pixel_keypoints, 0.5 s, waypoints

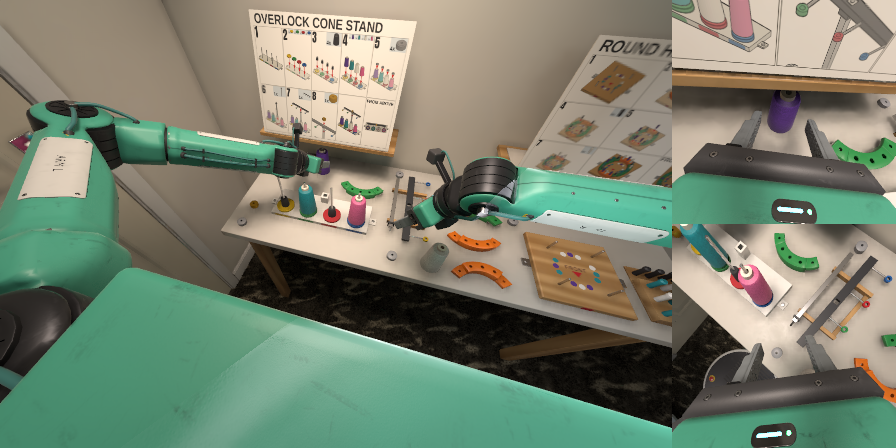R 182 -17 551, -27 20 94, 82 -46 33, 62. L -65 -221 789, 36 -25 90, 90 35 -26, 65. Base. Camera 588, 0 -58 -81

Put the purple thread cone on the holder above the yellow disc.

R660510442600536452623511455 L464405498491410499470400499 B500500500
